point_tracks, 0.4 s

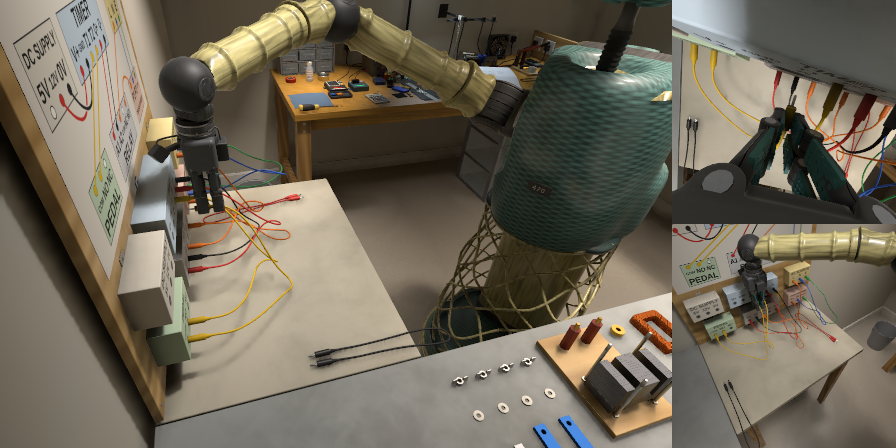R -251 -44 786, -3 79 61, -29 -59 76, 10. Base. Camera 676, 3 -80 -61
0: (198.6, 145.8, 0.713)
1: (209.6, 205.0, 0.774)
2: (208.9, 196.6, 0.797)
base: (0.000, 0.000, 0.000)

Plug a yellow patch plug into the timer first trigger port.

0: (195.7, 146.0, 0.711)
1: (206.9, 203.8, 0.777)
2: (206.5, 198.3, 0.792)
